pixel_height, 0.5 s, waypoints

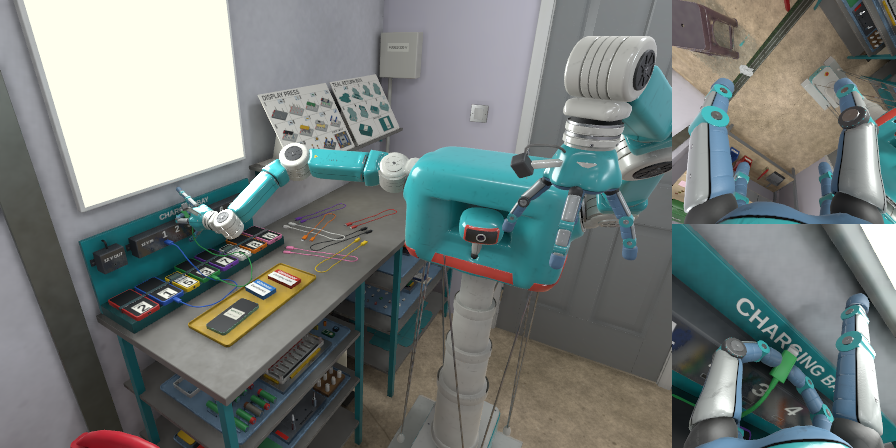R -505 527 1225, -83 7 55, 56 0 83, 11, tips 0 -13 110, 83 0 119, 0 12 111, -91 0 112. L 306 254 492, -1 100 0, -83 -1 56, 126, tips 0 73 123, 73 0 123, 0 -73 123, -73 0 123. Base. Camera 741, -1 42 91, 100 2 0

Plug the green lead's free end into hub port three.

R182215206500500500489t500506496i502500499m500490494r500500500 L564236487m500500500 B500500500
